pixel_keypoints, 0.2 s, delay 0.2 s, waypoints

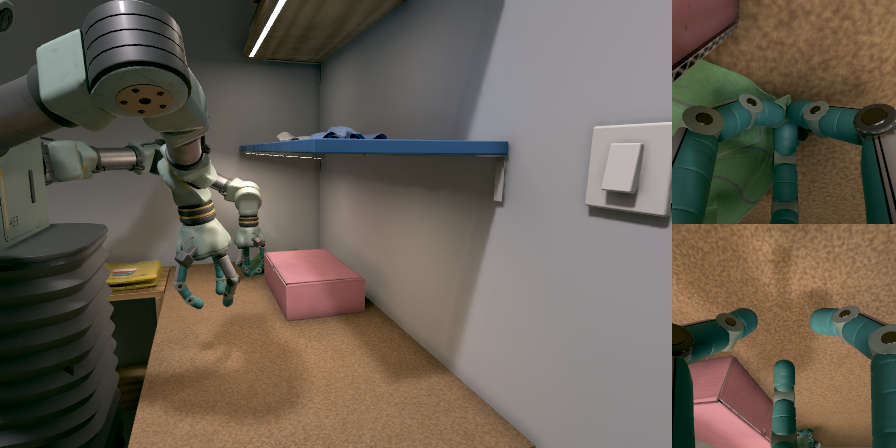R -224 133 777, 9 94 33, -85 -10 52, 44, tips 0 -30 147, 26 15 147, -26 15 147. L -265 152 1304, 0 98 18, -55 15 -82, 3, tips 0 11 142, 8 -3 141, -8 -3 141. Base. Camera 385, 1 -99 -17

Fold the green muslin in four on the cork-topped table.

R366516500391610500367601500t500499500i501500500m499500500 L413517500410576496419571505t500506505i506495505m494495505 B500500500
